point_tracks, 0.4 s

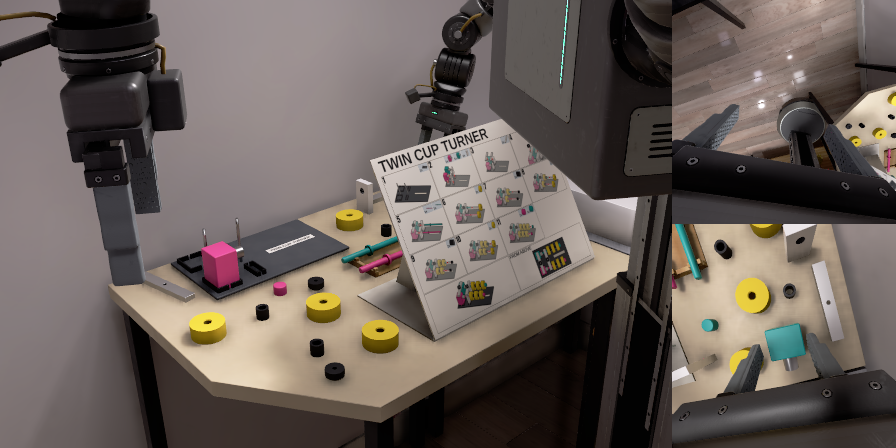R 207 -137 1642, -22 94 25, -55 -33 76, 57. L -146 4 551, 4 91 42, -12 -41 90, 110. Camera 668, -4 -91 -42
0: (443.5, 107.1, 1.612)
1: (441.0, 165.5, 1.613)
2: (418.3, 156.1, 1.671)
10: (109.9, 66.0, 0.501)
11: (146.3, 194.7, 0.610)
12: (125.1, 269.2, 0.492)

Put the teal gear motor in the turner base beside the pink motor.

0: (443.4, 110.0, 1.614)
1: (443.3, 169.4, 1.609)
2: (416.2, 158.0, 1.679)
10: (109.3, 66.8, 0.500)
11: (145.9, 195.4, 0.609)
12: (124.6, 270.2, 0.492)
